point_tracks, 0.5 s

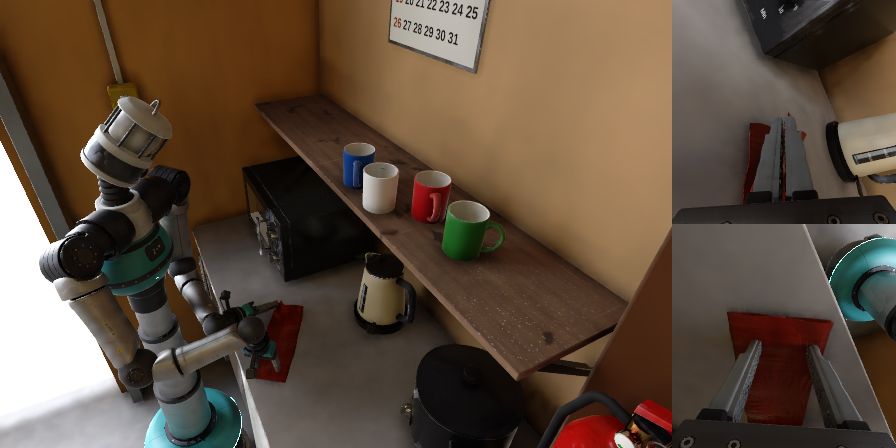R -199 415 1226, 5 65 76, -98 -9 15, 50. L -204 266 1384, 62 -11 77, 54 -66 -53, 2. Camera 1055, 0 -82 -57
0: (258.8, 347.6, 1.135)
1: (278.2, 367.0, 1.221)
2: (255.3, 363.7, 1.231)
10: (244.2, 314.0, 1.291)
11: (274.6, 301.9, 1.379)
12: (271.5, 305.6, 1.390)

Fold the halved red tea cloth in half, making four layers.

0: (258.7, 347.9, 1.136)
1: (278.1, 367.3, 1.222)
2: (255.2, 364.0, 1.232)
10: (244.8, 316.0, 1.288)
11: (274.6, 301.3, 1.375)
12: (271.3, 305.6, 1.388)
